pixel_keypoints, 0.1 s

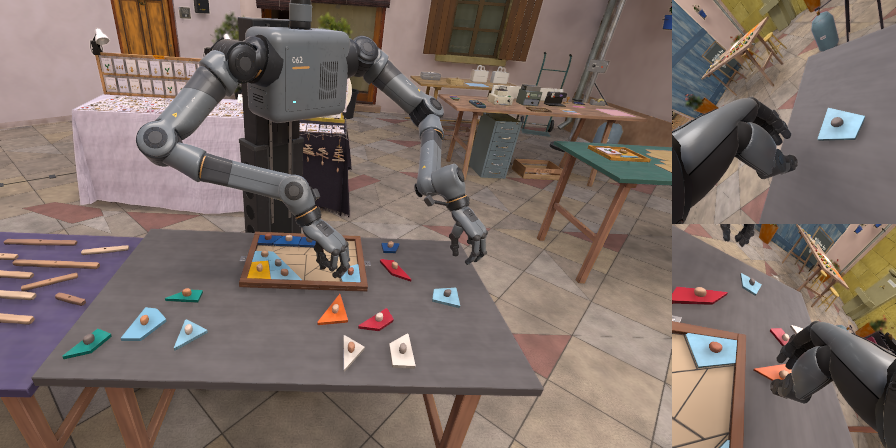R -14 112 966, -7 87 50, 86 30 -41, 27, tips 17 25 124, 25 68 125, 6 68 124, -13 40 66. L 362 89 1074, -6 87 49, -67 -40 63, 27, tips 17 -25 124, 25 -69 125, 6 -68 124, -13 -40 66. Base. Camera 674, 6 -87 -49

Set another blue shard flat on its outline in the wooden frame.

R482512444471568453488582441t500500500i500500500m500500500r500500500 L629508466613558469626570467t500500500i500499500m500499500r500500500 B500500500
